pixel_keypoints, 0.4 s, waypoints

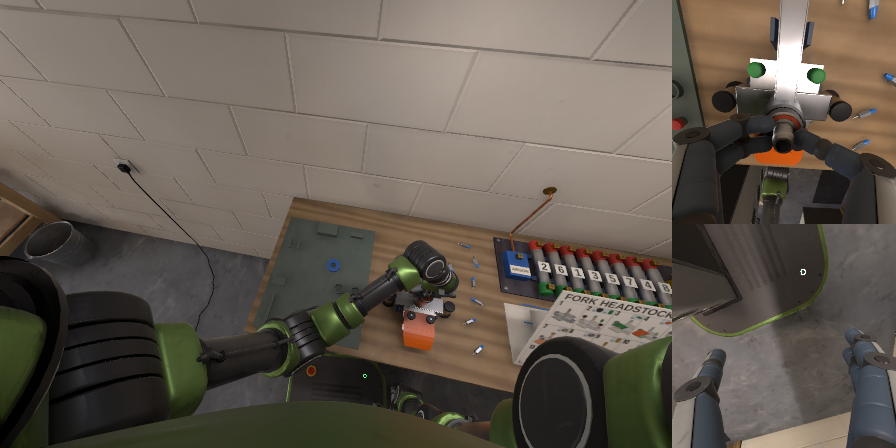R 206 710 957, 3 47 88, 37 -83 42, 126, tips 0 -75 146, 12 74 147, -12 74 147. L 280 217 783, 1 54 84, 98 17 -11, 18, tips 0 18 128, 12 -17 130, -12 -18 130. Base. Camera 1727, 0 -54 -84

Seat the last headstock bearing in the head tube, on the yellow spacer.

R559789500548813500558747500t500500500 L598588532593610528578606528t500501502i500500500m500500501 B500500500
